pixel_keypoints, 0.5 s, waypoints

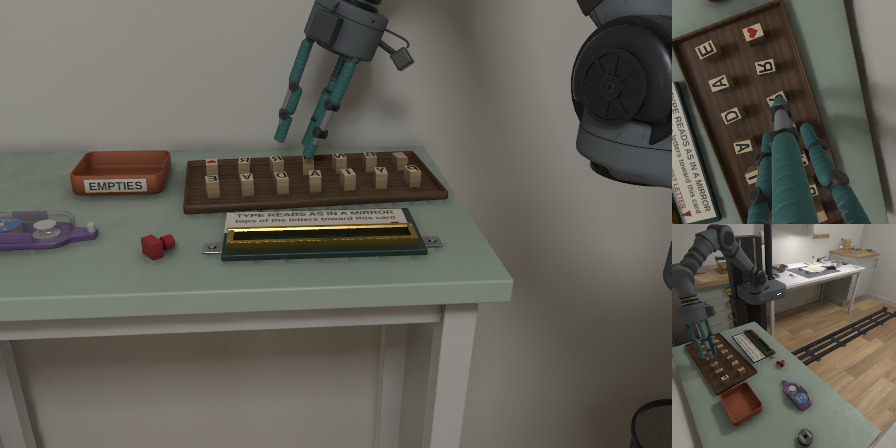R -50 -122 912, -38 85 37, -53 -53 67, 41. Camera 342, 2 -90 -43

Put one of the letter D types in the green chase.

R498271507477401507456373507
